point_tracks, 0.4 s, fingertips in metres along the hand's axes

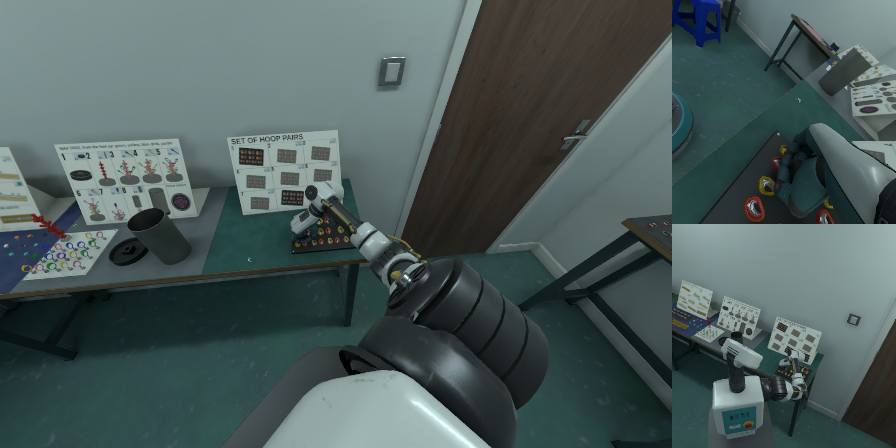R -114 66 826, 0 68 73, -95 22 -21, 0, tips 18 38 106, 19 51 107, 7 44 65, -10 42 58, -21 41 53. Base. Head -48 47. Camera 664, 0 -68 -74
0: (300.4, 218.5, 0.738)
1: (306.7, 240.4, 0.828)
2: (301.3, 241.6, 0.824)
3 thumb: (0.018, 0.038, 0.106)
4 index: (0.019, 0.051, 0.107)
5 middle: (0.007, 0.044, 0.065)
6 ring: (-0.010, 0.042, 0.058)
7 little: (-0.021, 0.041, 0.053)
base: (0.000, 0.000, 0.000)
head: (-0.846, 0.819)

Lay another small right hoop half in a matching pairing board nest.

0: (300.4, 218.6, 0.738)
1: (307.0, 240.4, 0.829)
2: (301.1, 241.8, 0.824)
3 thumb: (0.018, 0.032, 0.106)
4 index: (0.018, 0.058, 0.107)
5 middle: (0.007, 0.044, 0.066)
6 ring: (-0.010, 0.042, 0.059)
7 little: (-0.021, 0.041, 0.054)
